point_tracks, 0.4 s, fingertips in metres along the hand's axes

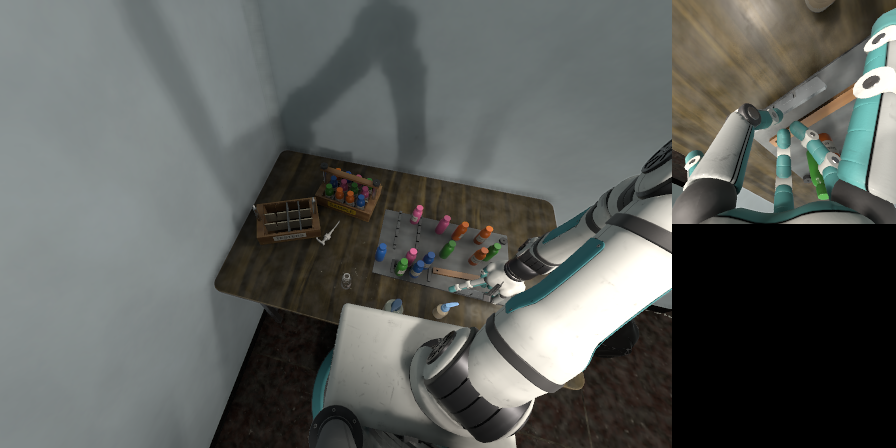R 474 204 850, 0 52 86, 28 -82 50, 15, tips 0 -16 147, 113 -37 129, 9 12 147, -9 12 147, -113 -36 129. Base. Camera 923, 0 -52 -86
0: (507.8, 274.6, 0.747)
1: (486.8, 293.6, 0.841)
2: (486.8, 283.0, 0.858)
3 thumb: (0.000, -0.016, 0.147)
4 index: (0.113, -0.037, 0.129)
5 middle: (0.009, 0.012, 0.147)
6 ring: (-0.009, 0.012, 0.147)
7 little: (-0.113, -0.036, 0.129)
base: (0.000, 0.000, 0.000)

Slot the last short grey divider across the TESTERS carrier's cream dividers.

0: (501.6, 278.1, 0.774)
1: (482.0, 296.1, 0.868)
2: (482.0, 285.9, 0.886)
3 thumb: (0.000, -0.015, 0.147)
4 index: (0.113, -0.036, 0.130)
6 ring: (-0.010, 0.012, 0.147)
